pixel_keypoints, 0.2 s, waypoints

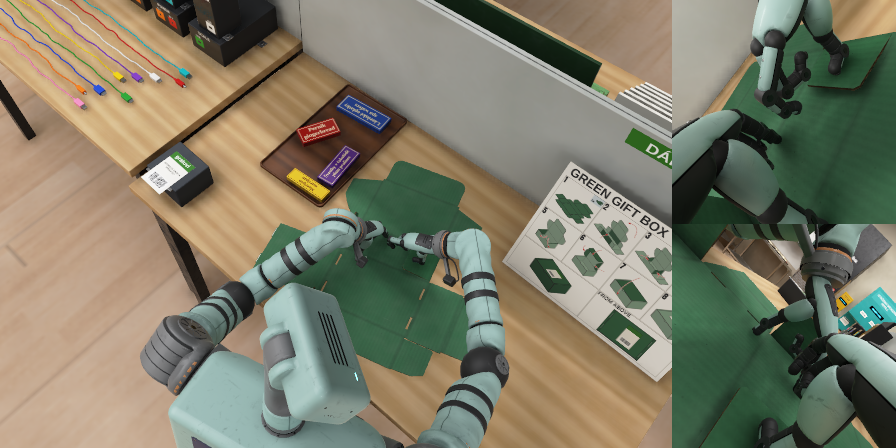R 161 73 1521, -29 37 88, -85 -52 -6, 32, tips 12 8 91, 13 70 91, 5 37 62. L 89 54 1543, 1 52 85, -74 57 -34, 58, tips 13 9 103, 13 -88 104, 5 -37 62. Base. Camera 1356, -1 -52 -85

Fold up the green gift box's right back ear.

R585518504572552503557537503t501500500m500500500 L537495503524545504545521502t505496501i501500500m500500500 B500500500
